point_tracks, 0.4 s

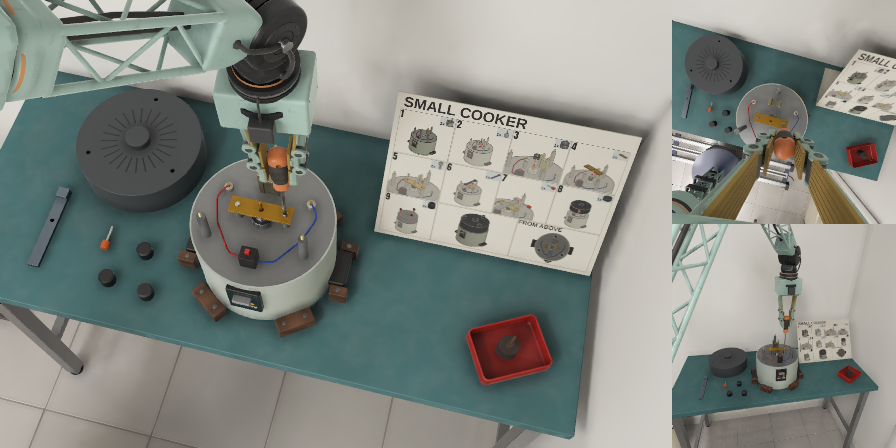R -85 -85 1180, 1 42 91, 99 10 -6, 31. Base. Camera 2141, 0 -44 -90
0: (271.5, 123.2, 1.071)
1: (261.0, 164.3, 1.181)
2: (295.0, 167.7, 1.179)
base: (0.000, 0.000, 0.000)

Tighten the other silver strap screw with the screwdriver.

0: (269.1, 123.2, 1.075)
1: (271.9, 162.5, 1.186)
2: (281.3, 170.7, 1.180)
